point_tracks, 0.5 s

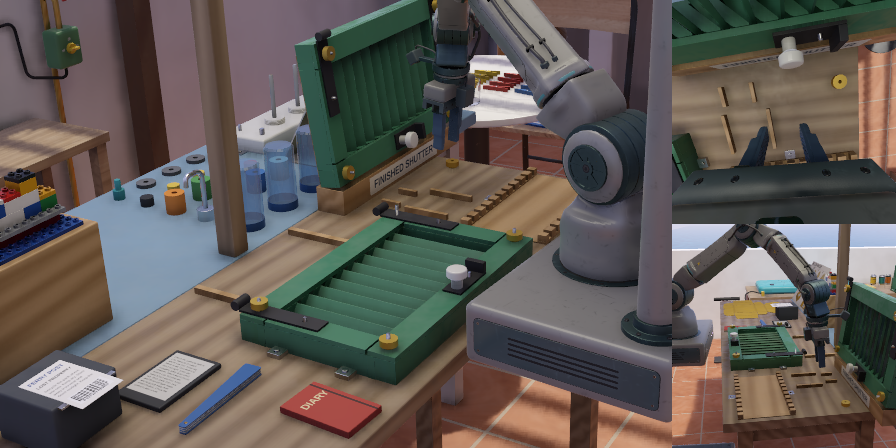R 211 -163 2141, -2 89 45, 61 -35 71, 42. Base. Camera 1608, -6 -91 -40
0: (449.3, 78.2, 2.086)
1: (436.5, 142.6, 2.119)
2: (454.0, 133.1, 2.163)
base: (0.000, 0.000, 0.000)

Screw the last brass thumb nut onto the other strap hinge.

0: (458.6, 75.9, 2.209)
1: (449.3, 137.8, 2.233)
2: (455.7, 127.9, 2.287)
